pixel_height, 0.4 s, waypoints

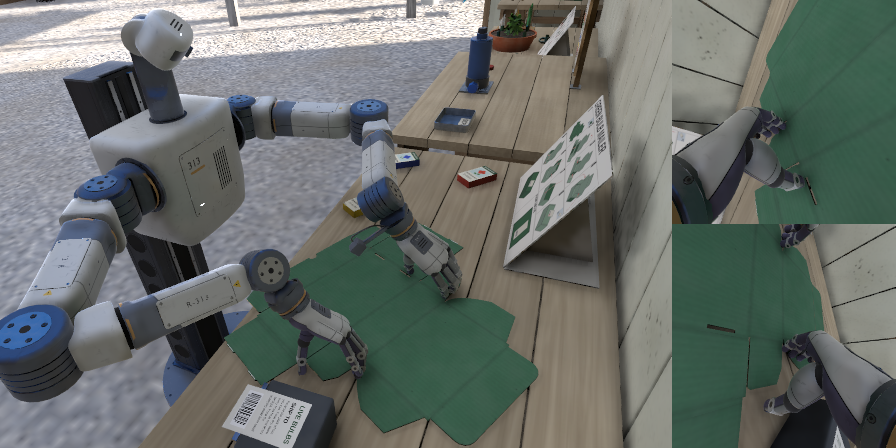R -61 667 502, -5 94 -34, 99 9 8, 81, tips 15 -1 125, 23 96 125, 4 94 125, -12 95 122, -28 96 107. L 151 667 710, 17 94 29, -71 -8 70, 80, tips 15 0 125, 22 -94 126, 4 -95 125, -12 -95 122, -28 -95 107. Base. Camera 688, -4 58 82, 100 7 0

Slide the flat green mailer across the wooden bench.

R304366019500491502499t500500500i499496501m500500500r500500500l500500500 L393270019501512501499t500500500i500503500m500500500r500500500l500500500 B500500500
